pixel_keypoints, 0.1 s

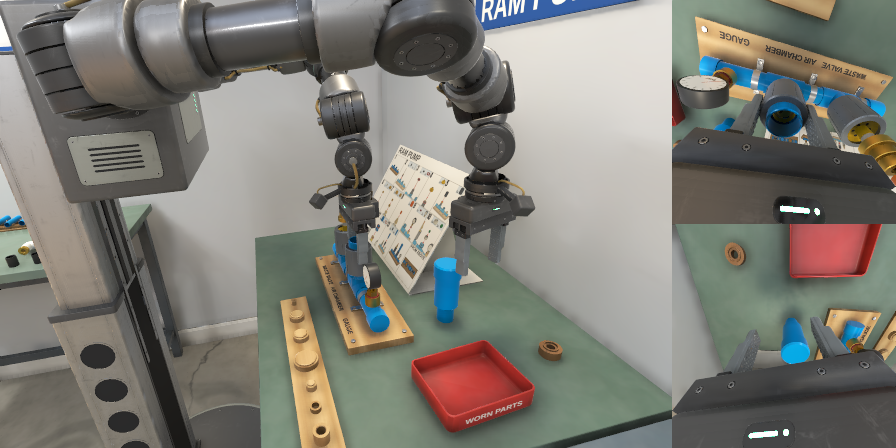R 255 66 660, 6 92 38, -87 23 -43, 71. L 47 59 801, 6 92 38, -24 -36 90, 57. Base. Camera 491, -6 -92 -38

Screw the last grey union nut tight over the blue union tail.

R647459501 L518461502511527507532551497 B500500500
